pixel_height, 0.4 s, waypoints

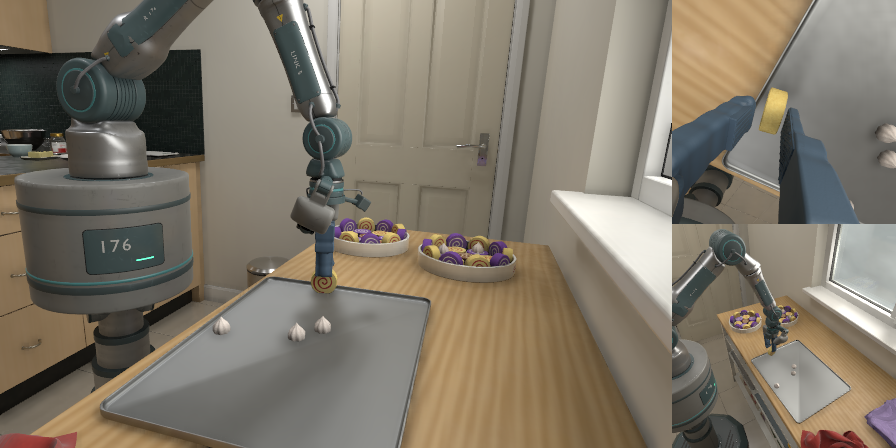R -14 280 792, 0 100 0, -2 0 -100, 31. Base. Camera 335, 1 23 97, 100 -3 0

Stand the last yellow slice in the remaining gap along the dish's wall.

R323273045499501499491 B500500500
